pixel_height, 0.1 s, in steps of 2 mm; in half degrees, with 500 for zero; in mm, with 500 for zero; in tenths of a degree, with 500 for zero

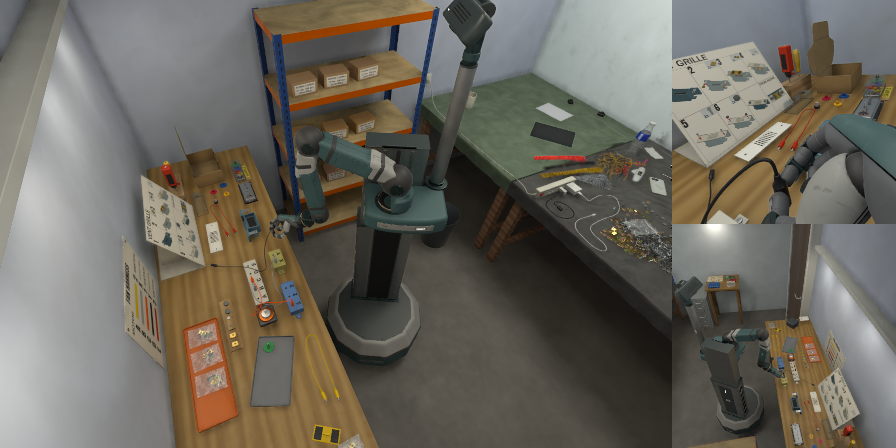R -276 1158 970, -62 62 -47, -62 -2 78, 2, tips 18 34 106, 19 57 107, 6 44 67. Base. Camera 1311, 0 75 67, 100 0 0

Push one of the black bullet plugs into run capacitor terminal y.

R275237061499503500498t500501499i501497498m500500499 B500500500
